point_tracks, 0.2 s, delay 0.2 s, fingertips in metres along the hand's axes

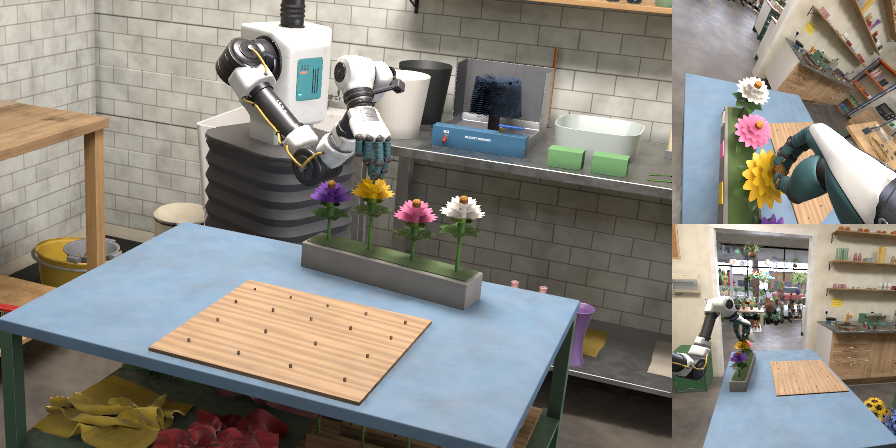R 83 -111 2116, -4 96 28, 38 27 -89, 8, tips 14 34 124, 24 57 125, 6 57 125, -10 44 56, -22 42 51. Base. Camera 1702, 6 -95 -32
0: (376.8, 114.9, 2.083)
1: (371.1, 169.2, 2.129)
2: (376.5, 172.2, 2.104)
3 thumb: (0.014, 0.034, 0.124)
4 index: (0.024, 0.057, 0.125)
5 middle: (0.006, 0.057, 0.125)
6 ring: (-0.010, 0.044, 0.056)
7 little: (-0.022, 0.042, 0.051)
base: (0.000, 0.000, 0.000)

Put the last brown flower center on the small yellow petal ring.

0: (376.9, 117.1, 2.084)
1: (372.0, 171.8, 2.126)
2: (375.8, 173.9, 2.109)
3 thumb: (0.015, 0.052, 0.117)
4 index: (0.022, 0.048, 0.122)
5 middle: (0.005, 0.047, 0.120)
6 ring: (-0.010, 0.044, 0.055)
7 little: (-0.021, 0.041, 0.051)
